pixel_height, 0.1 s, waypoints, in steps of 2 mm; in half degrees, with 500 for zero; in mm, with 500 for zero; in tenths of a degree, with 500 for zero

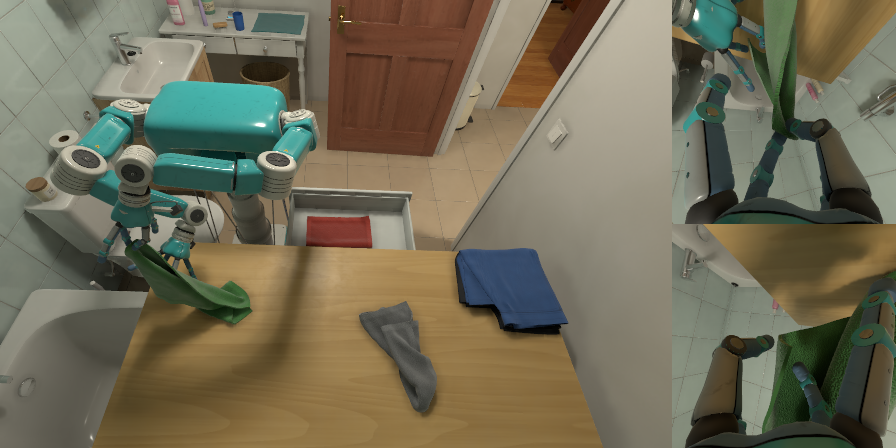R -480 920 421, -38 50 -78, 63 -47 -61, 33, tips 0 -23 123, 96 0 109, 0 23 123, -94 0 111. L -464 692 405, -33 87 -37, 89 16 -43, 0, tips 0 11 123, 75 0 122, 0 -2 124, -75 0 122. Base. Camera 1881, 4 82 57, 100 -4 0

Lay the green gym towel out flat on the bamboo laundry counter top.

R162277480501500500486t500508500i500500500m500493500r497500497 L130242594500499500500t500473479i500500500m500537463r499500500 B500500500
